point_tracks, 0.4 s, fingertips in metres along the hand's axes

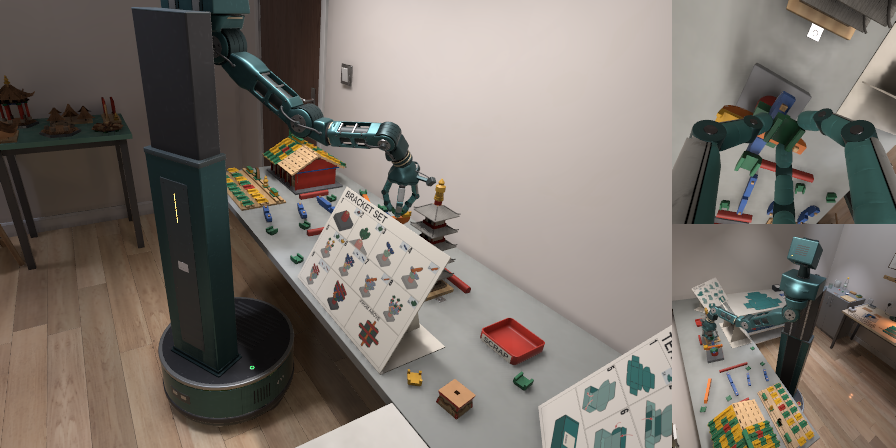R 191 -44 1354, -8 89 44, -93 10 -36, 31, tips 0 -22 152, 21 12 152, -21 12 152. Base. Camera 729, 5 -89 -45
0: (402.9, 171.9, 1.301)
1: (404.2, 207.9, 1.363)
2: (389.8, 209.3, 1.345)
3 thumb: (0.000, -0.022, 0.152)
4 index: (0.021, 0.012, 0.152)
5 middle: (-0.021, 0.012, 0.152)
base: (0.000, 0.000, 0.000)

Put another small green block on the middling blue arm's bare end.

0: (403.5, 177.2, 1.305)
1: (403.1, 213.2, 1.364)
2: (392.9, 214.3, 1.351)
3 thumb: (0.000, -0.019, 0.151)
4 index: (0.014, 0.009, 0.149)
5 middle: (-0.014, 0.010, 0.150)
